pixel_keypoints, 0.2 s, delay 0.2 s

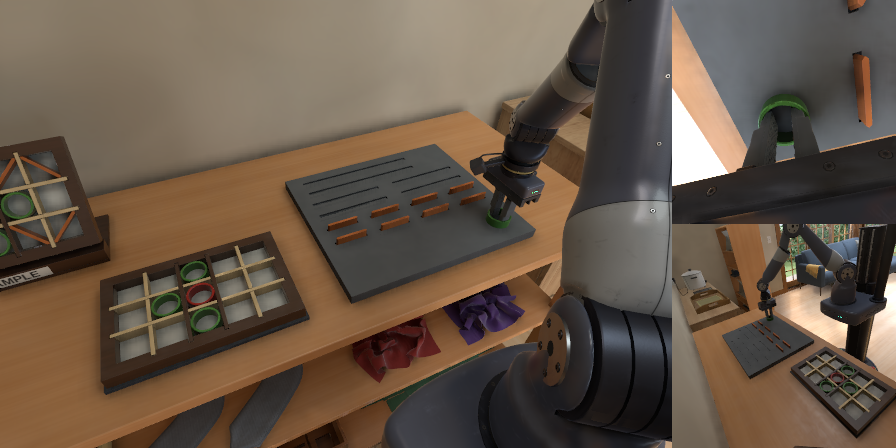R 353 -18 852, 0 73 68, -40 -62 67, 18. Base. Camera 605, 0 -73 -68

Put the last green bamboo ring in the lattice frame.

R676396461666478461651459468 B500500500
